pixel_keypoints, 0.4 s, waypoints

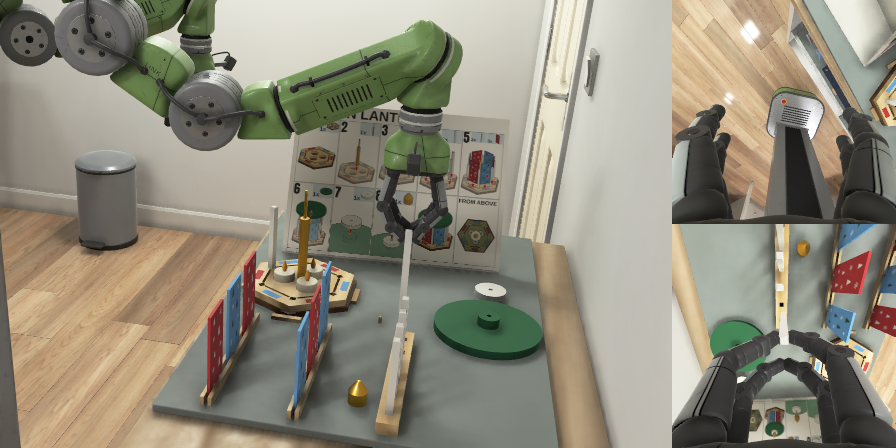R 107 7 1174, -6 93 37, -99 -10 10, 4, tips 18 -10 146, 18 10 146, -18 5 145, -18 -5 145. L -277 -189 1591, -7 93 37, 65 32 -68, 126, tips 18 74 147, 18 -74 147, -18 -74 147, -18 74 147. Base. Camera 657, 7 -93 -37

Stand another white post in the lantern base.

R568268510566390511553389509t500517491i500475487m500478487r500522487 L360265500380369500341343500 B500500500
